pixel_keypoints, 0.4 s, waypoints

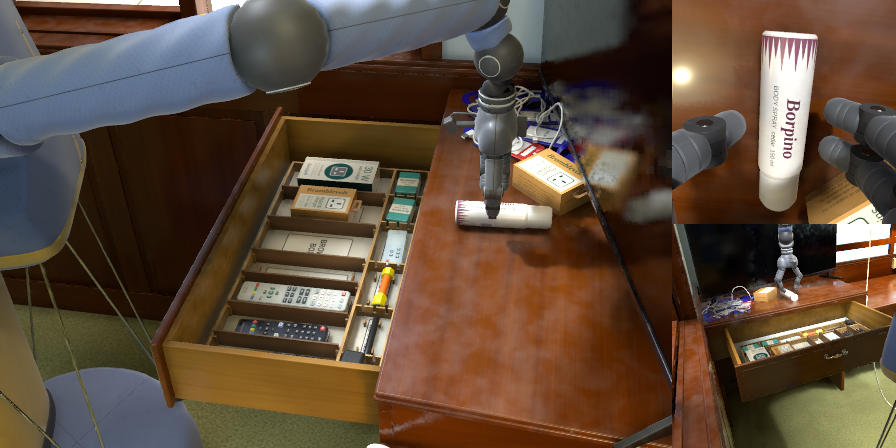R 275 -53 1535, 8 79 60, 17 -61 77, 54, tips 0 -39 176, 15 38 178, -15 38 178. Base. Camera 1823, -7 -79 -61

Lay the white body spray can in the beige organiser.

R659351493664472478650410507t500470500i500530500m500530500 B500500500
